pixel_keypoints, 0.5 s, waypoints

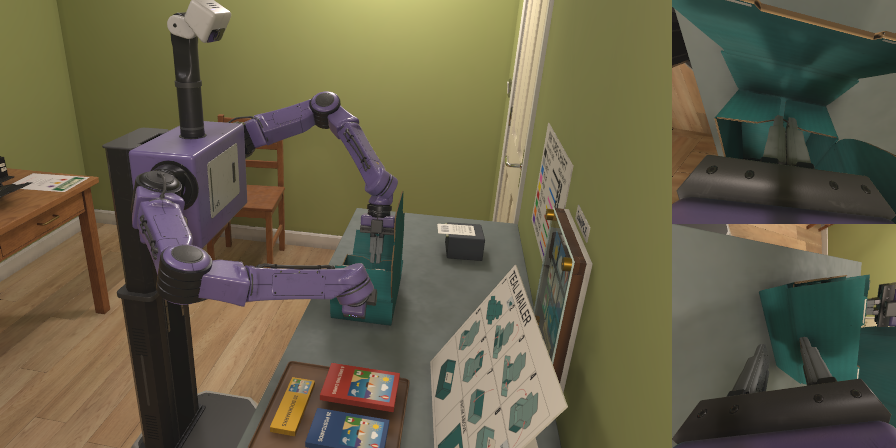R 57 192 1355, 12 33 94, 13 -94 31, 44. L 112 97 1592, -6 99 15, 98 9 -16, 6. Base. Camera 795, 2 -92 -40

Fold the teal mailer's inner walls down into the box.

R522584528524618527527585525 L542490502545553501533552502 B500500500
